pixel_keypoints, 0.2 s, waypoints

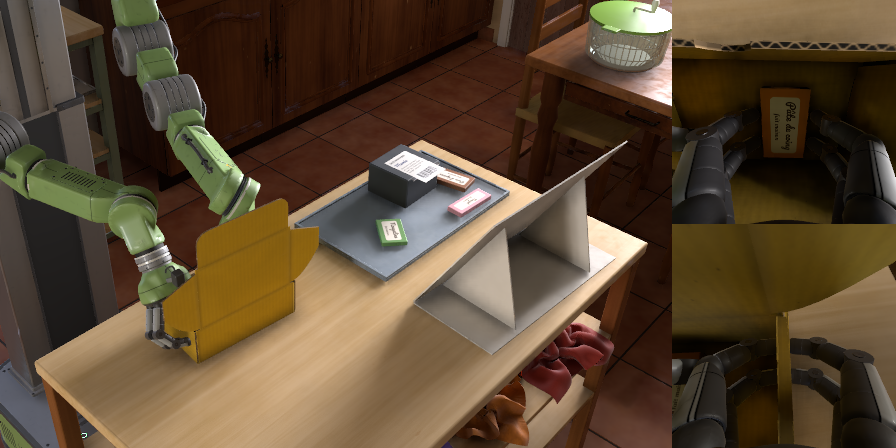R -257 213 1476, 38 92 8, -76 36 -53, 5, tips 19 -10 130, 18 10 130, -18 11 130, -18 -10 130. L -178 156 1569, -2 81 58, 76 -37 54, 56, tips 19 36 146, 18 -35 147, -18 -35 147, -18 36 147. Base. Camera 1068, 3 -81 -59

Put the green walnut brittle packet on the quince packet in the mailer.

R328585500359675499349682501t500505498i499487493m499487492r499517488 L402548500422609501387637499t500501500i500498500m500498500r500502500 B500500500
